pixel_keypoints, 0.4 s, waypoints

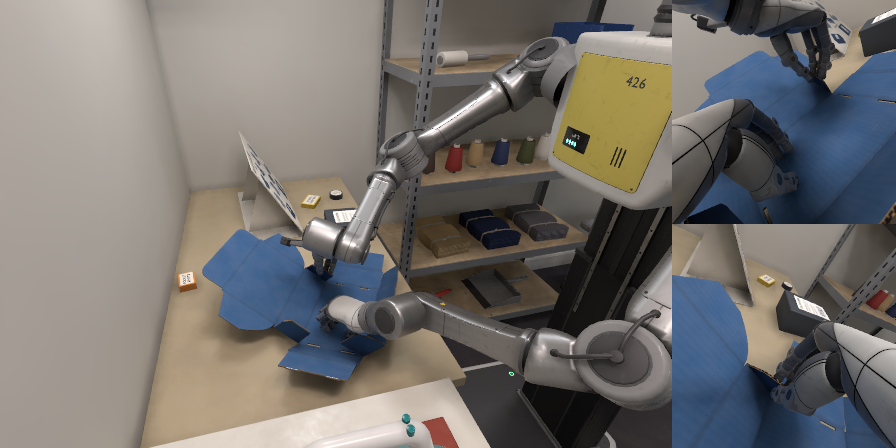R -39 123 1025, -10 78 62, 25 -58 78, 0, tips 17 42 134, 25 59 135, 6 56 135, -11 51 130. L 13 249 900, -13 67 73, 80 50 -32, 26, tips 15 -31 134, 25 -72 136, 7 -73 136, -11 -72 131. Base. Camera 700, 0 -86 -51

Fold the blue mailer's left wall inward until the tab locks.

R496513509488569500490563501t500519493i498489495m500491496r500499499 L512618505513665504496646506t499505502i500500499m500500500r500499500 B500500500
